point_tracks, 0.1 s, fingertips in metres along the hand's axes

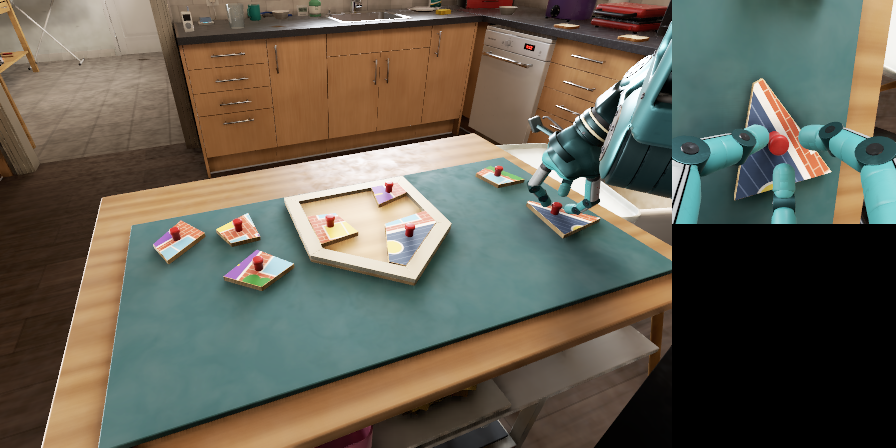R 419 -47 725, 21 61 77, 98 -8 -20, 29, tips 0 -23 153, 19 11 152, -20 12 152. Base. Camera 436, -1 -82 -58
0: (576.6, 149.4, 0.633)
1: (545.2, 199.0, 0.729)
2: (573.6, 196.6, 0.720)
3 thumb: (0.000, -0.023, 0.153)
4 index: (0.019, 0.011, 0.152)
5 middle: (-0.020, 0.012, 0.152)
base: (0.000, 0.000, 0.000)

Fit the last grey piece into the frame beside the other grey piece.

0: (574.1, 156.2, 0.640)
1: (545.9, 204.2, 0.736)
2: (568.8, 202.3, 0.727)
3 thumb: (0.000, -0.017, 0.153)
4 index: (0.016, 0.009, 0.152)
5 middle: (-0.016, 0.010, 0.152)
